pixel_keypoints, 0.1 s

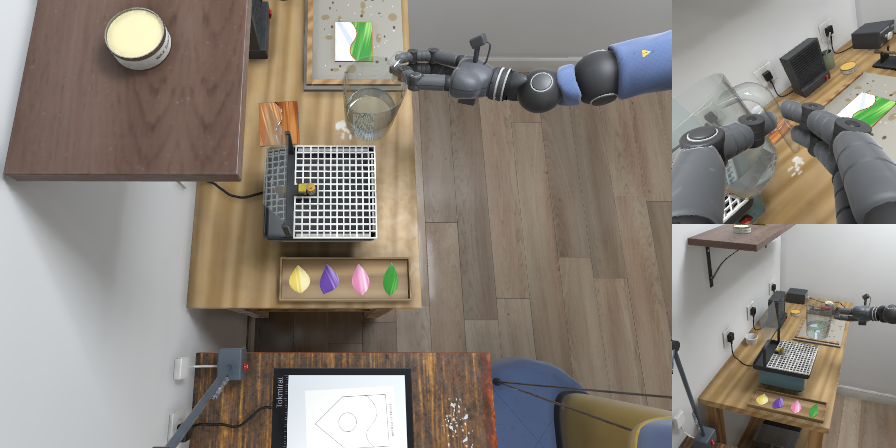R 136 -317 909, -87 -30 38, 48 -59 65, 7, tips 0 -18 175, 15 4 176, -15 18 178. Camera 1900, 0 -25 -97

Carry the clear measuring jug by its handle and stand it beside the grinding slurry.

R623273535565260537569255531t500522490i500486493m500474488
